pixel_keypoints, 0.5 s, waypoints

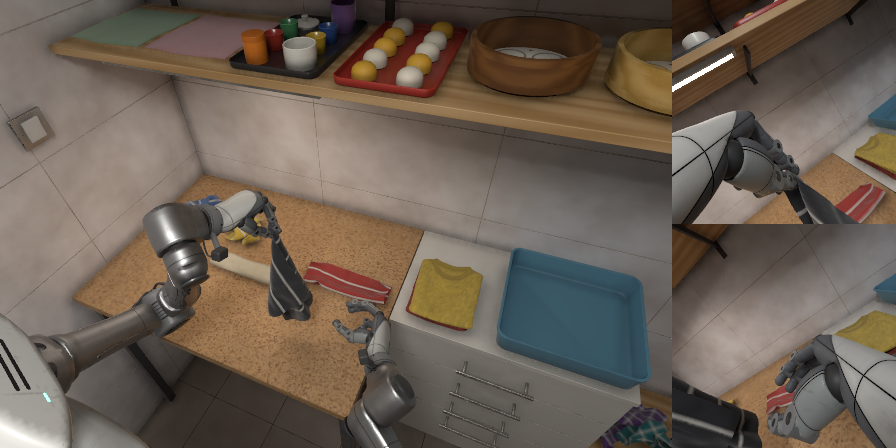R 22 213 954, -71 -19 68, 64 -56 53, 35, tips 14 25 134, 26 76 135, 7 76 135, -11 43 71. L -137 10 884, 38 43 82, -50 84 -21, 0, tips 17 -42 136, 27 -53 135, 6 -52 136, -11 -46 61. Base. Camera 1806, -5 -72 -69

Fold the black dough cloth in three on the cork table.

R549663500502645502515624498t500500500i500500500r500500499 L404467500t502487496i498507498m500505497r500500499 B500500500
